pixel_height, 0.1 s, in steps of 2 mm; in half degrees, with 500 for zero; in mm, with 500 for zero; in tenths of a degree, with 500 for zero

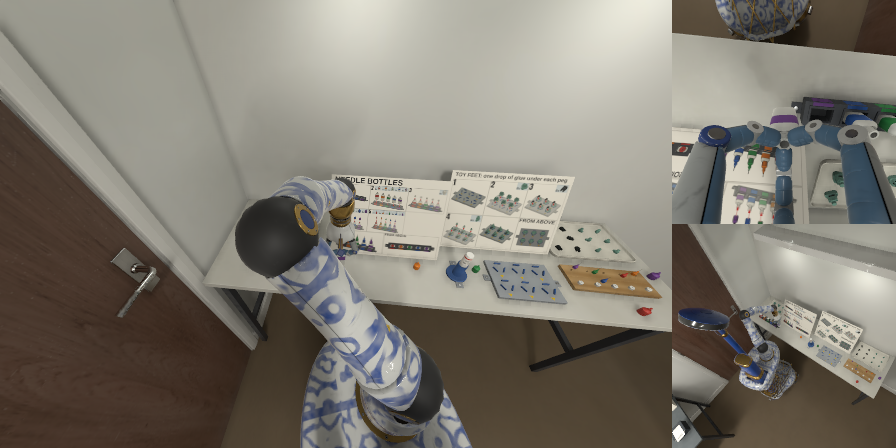R 15 611 448, 1 100 -1, -86 1 51, 9, tips 0 -12 132, 12 6 131, -10 6 132. Base. Camera 1509, 0 73 69, 100 0 0

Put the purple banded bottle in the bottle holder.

R327248449500505501491t500508494i488493491m512493491 B500500500
